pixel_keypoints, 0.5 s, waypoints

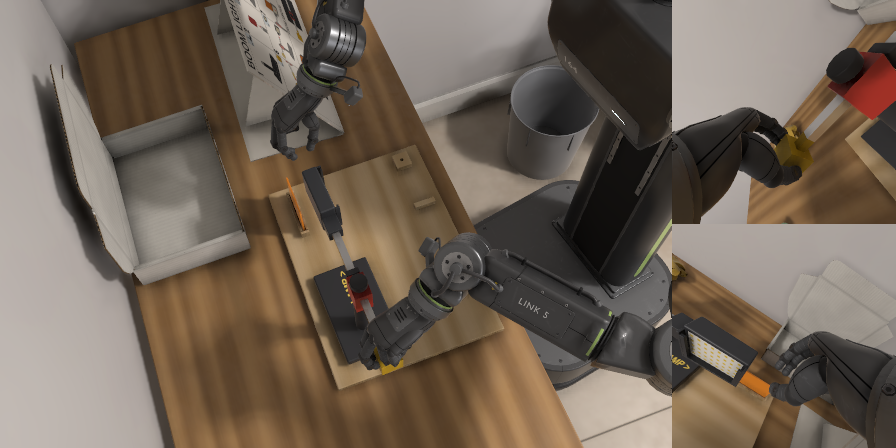R -57 -125 1297, 16 62 77, -94 34 -9, 18, tips 13 25 104, 20 56 105, 5 55 105, -8 34 55, -18 33 49. L 74 191 1141, -1 70 71, 92 -27 28, 30, tips 12 -16 104, 20 -59 105, 5 -59 105, -8 -36 47, -19 -35 42. Base. Camera 1289, -7 -46 -89

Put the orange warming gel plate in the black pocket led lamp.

R437356566465433552442444552t500498501i501500500m500501500r500500501l500500501 L554616500561688498539699501t501487497i499505499m500506498r500501500l500500500 B500500500
